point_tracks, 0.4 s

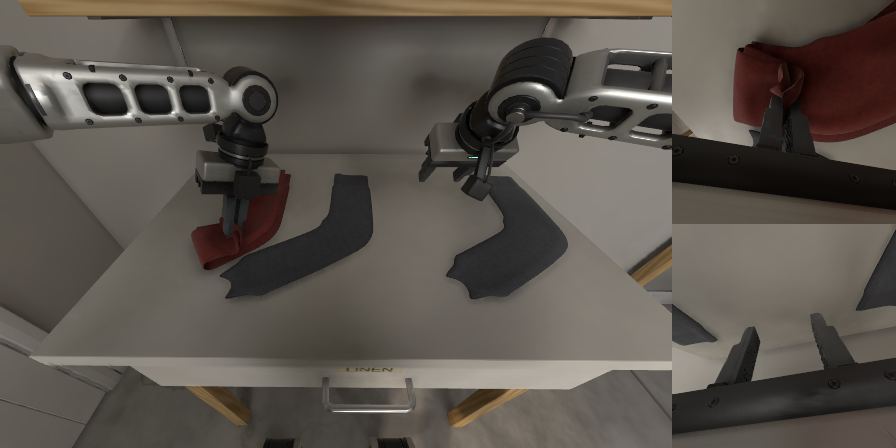R 196 -92 448, 1 24 97, -100 0 1, 55. L -177 4 412, -30 84 46, 77 -7 64, 5. Base. Head 0 41. Camera 1104, 0 -75 -66
0: (476.4, 135.5, 0.331)
1: (460.1, 173.5, 0.447)
2: (419.9, 173.6, 0.448)
10: (240.4, 158.7, 0.358)
11: (239.5, 225.0, 0.420)
12: (224.2, 226.2, 0.404)
base: (0.000, 0.000, 0.000)
head: (-0.001, 0.720)

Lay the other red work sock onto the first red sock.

10: (240.7, 158.6, 0.358)
11: (245.8, 224.6, 0.428)
12: (217.1, 226.6, 0.397)
